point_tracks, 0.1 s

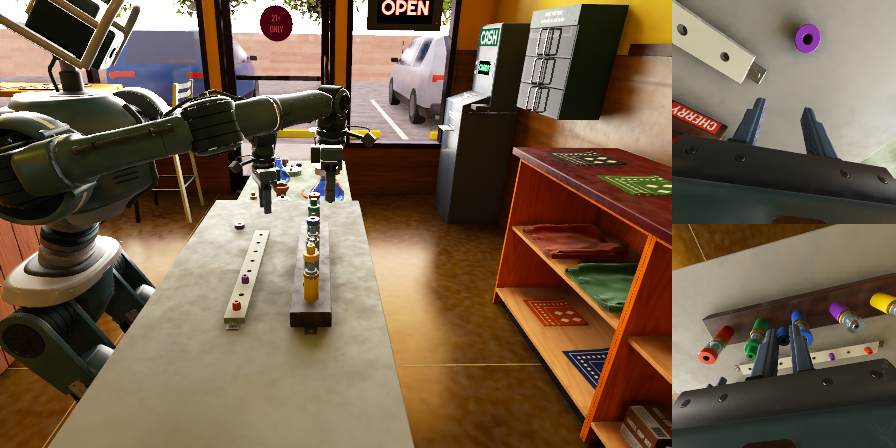R -13 -68 960, -2 92 40, 4 40 -92, 15. L -208 -52 1227, -2 92 39, -39 -37 85, 45. Base. Camera 506, 2 -92 -40
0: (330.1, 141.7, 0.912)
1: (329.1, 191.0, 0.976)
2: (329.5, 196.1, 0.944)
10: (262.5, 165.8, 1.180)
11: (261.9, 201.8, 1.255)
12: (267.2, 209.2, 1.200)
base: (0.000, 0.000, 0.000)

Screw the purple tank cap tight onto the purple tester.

0: (338.0, 145.9, 0.920)
1: (337.2, 195.6, 0.977)
2: (337.5, 198.5, 0.959)
10: (258.8, 169.2, 1.192)
11: (256.9, 204.9, 1.264)
12: (265.1, 211.8, 1.214)
